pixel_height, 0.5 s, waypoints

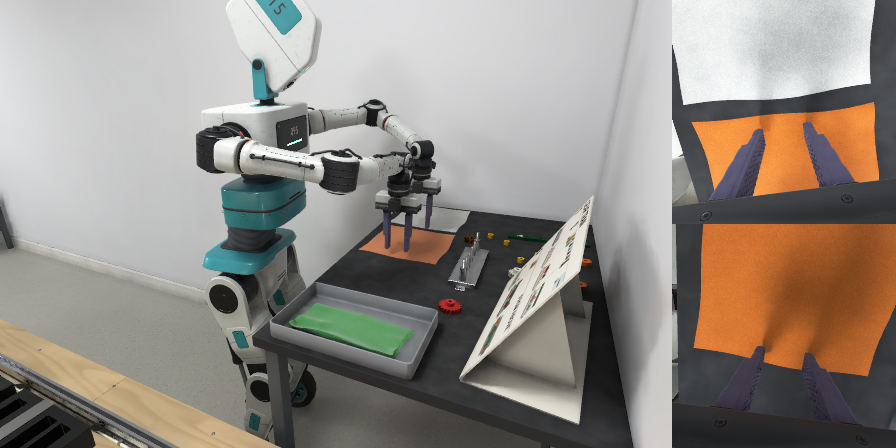R 174 506 1150, 0 100 0, 89 0 -46, 50. L 275 506 1334, 0 100 1, 89 1 -46, 50. Base. Camera 538, -1 35 94, 100 3 0

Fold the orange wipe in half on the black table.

R396251012500501499496 L418228012499501500496 B500500500
